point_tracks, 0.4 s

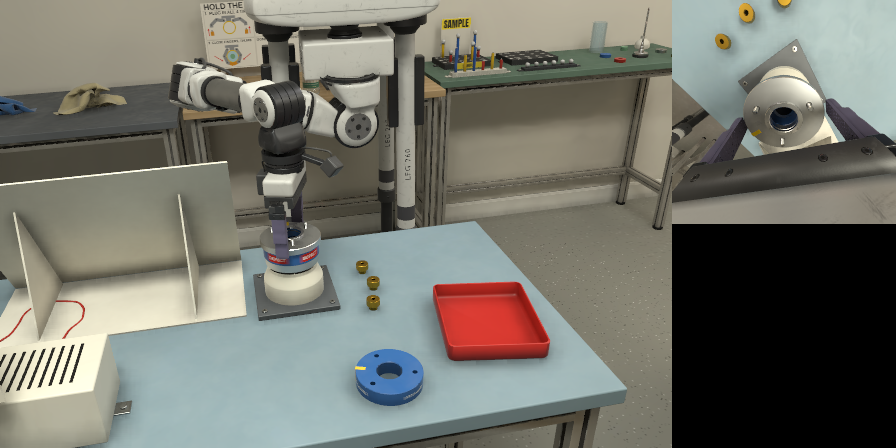R -78 17 1015, 4 89 46, -14 46 -88, 110. Base. Camera 588, -4 -89 -45
0: (283.6, 167.0, 0.961)
1: (296.8, 215.7, 1.073)
2: (280.5, 251.8, 0.958)
base: (0.000, 0.000, 0.000)

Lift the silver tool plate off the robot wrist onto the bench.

0: (283.6, 166.8, 0.960)
1: (295.6, 218.0, 1.064)
2: (282.0, 248.6, 0.967)
